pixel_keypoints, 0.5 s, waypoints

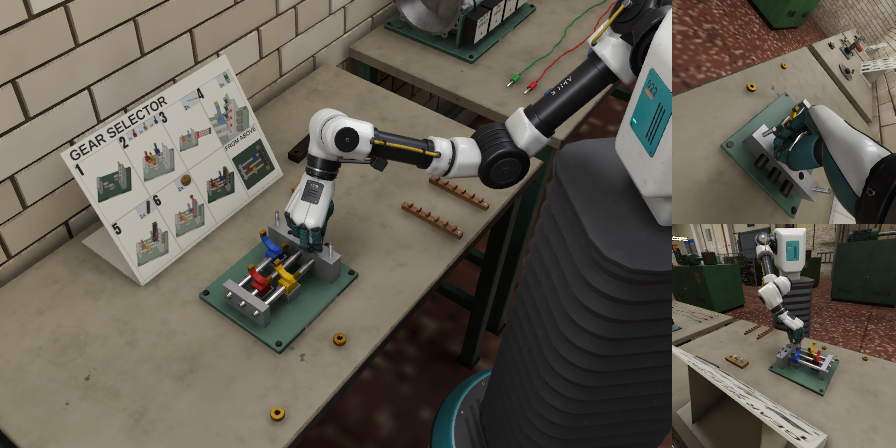R -37 35 1371, -1 66 75, -39 69 -62, 3, tips 15 37 125, 24 54 126, 6 57 126, -10 41 60, -21 40 55. Base. Camera 1954, 1 -69 -72

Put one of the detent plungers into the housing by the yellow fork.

R479453492482513491478523493t501508498i499496499m500496498r500500500l501500500 B500500500
